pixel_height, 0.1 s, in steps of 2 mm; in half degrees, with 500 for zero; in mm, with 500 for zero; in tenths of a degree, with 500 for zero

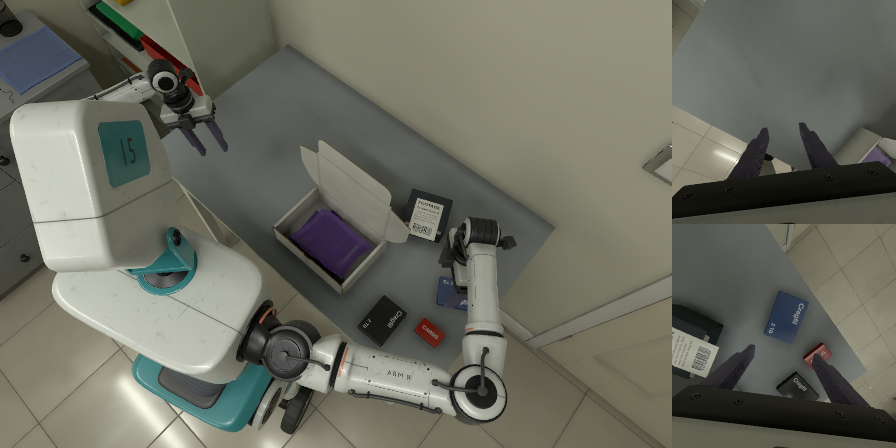R 276 1018 325, -2 100 -6, 0 -6 -100, 106. L -350 1006 718, 22 97 -10, 97 -21 9, 56. Base. Camera 1932, 0 90 43, 100 0 0

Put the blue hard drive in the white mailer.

R457285441504516497500 L212147463 B500500500
